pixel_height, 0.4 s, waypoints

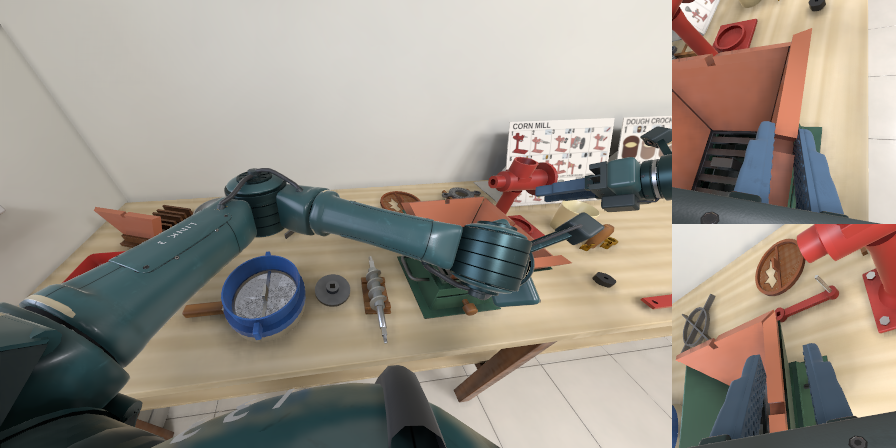R 444 254 400, -45 61 65, 87 45 18, 30. L 299 301 247, 68 60 43, 12 50 -86, 16. Base. Head 14 40. Camera 499, 0 64 77, 100 0 0

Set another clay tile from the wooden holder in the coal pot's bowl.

R547193246 L503267185500500500484 B500500500
